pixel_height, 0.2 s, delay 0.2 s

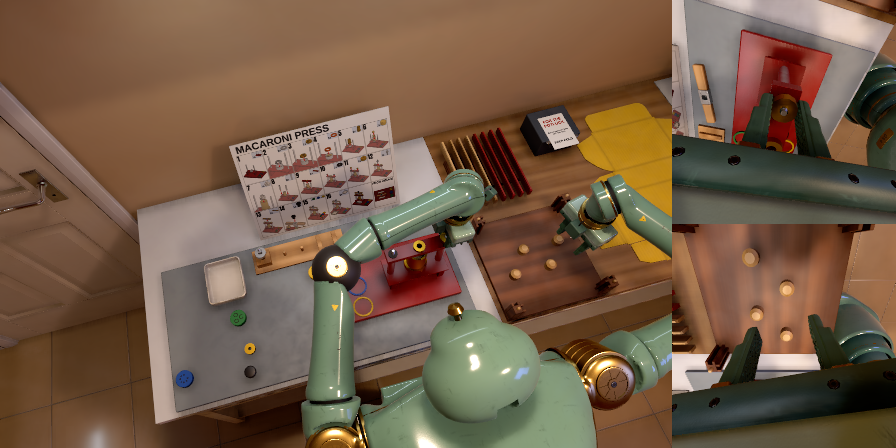R 501 1058 455, 0 100 0, 47 0 -88, 50. L 203 1024 455, 0 100 0, 28 0 -96, 25. Base. Camera 1240, -5 90 43, 100 5 0

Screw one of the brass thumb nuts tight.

R570239182 L445236216499591499490 B500500500
